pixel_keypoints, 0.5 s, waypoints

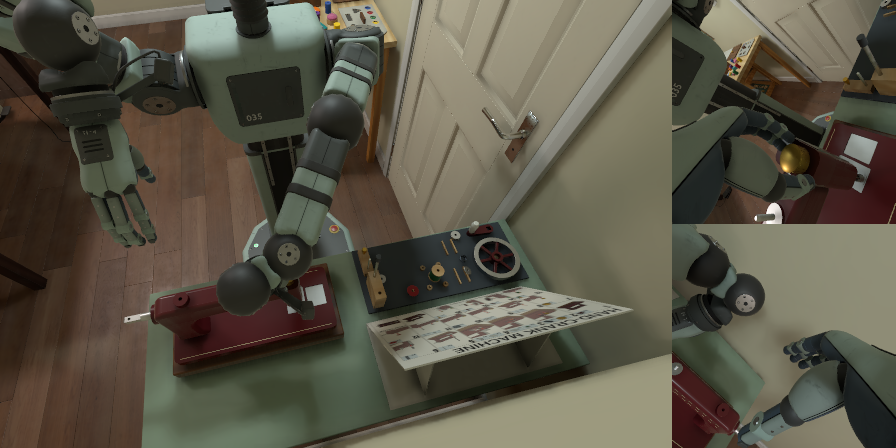R -249 -24 453, 0 53 85, 24 82 -51, 81, tips 13 -10 103, 18 89 104, 3 90 105, -11 90 102. L -93 101 654, 0 53 85, -18 83 -52, 38, tips 13 -14 105, 20 -65 105, 6 -65 105, -9 -34 56. Base. Camera 849, 0 -53 -85

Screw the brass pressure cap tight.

R259371500314428500311519500 L442533500448591508453563493t500491500i500510500m500510500r500500499 B500500500
